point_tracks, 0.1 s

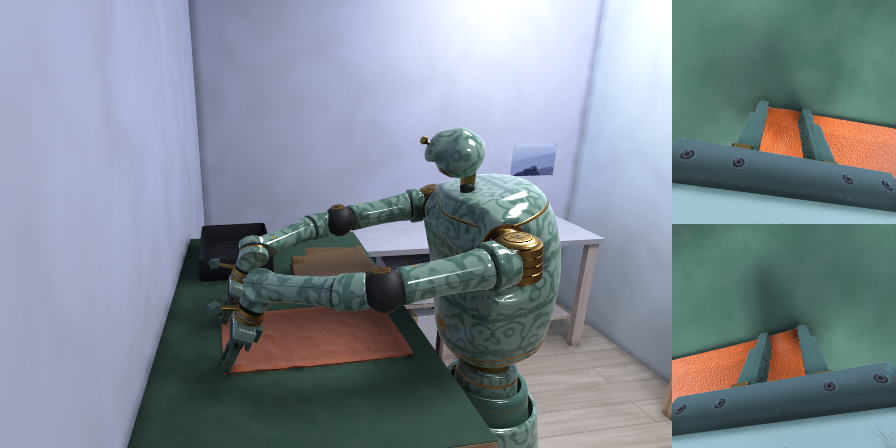R -315 259 1344, -43 88 19, -21 -31 93, 32. L -260 327 1133, -43 88 20, -21 -31 93, 37. Base. Camera 677, 1 -95 -30
0: (239.9, 278.5, 1.320)
1: (223.1, 319.7, 1.319)
2: (223.2, 310.7, 1.368)
10: (245.2, 318.3, 1.109)
11: (225.6, 354.0, 1.160)
12: (225.4, 367.8, 1.107)
base: (0.000, 0.000, 0.000)

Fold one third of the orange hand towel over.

0: (239.4, 280.0, 1.316)
1: (223.0, 320.8, 1.319)
2: (223.0, 312.7, 1.362)
10: (244.8, 318.7, 1.115)
11: (225.4, 354.7, 1.163)
12: (225.3, 367.4, 1.115)
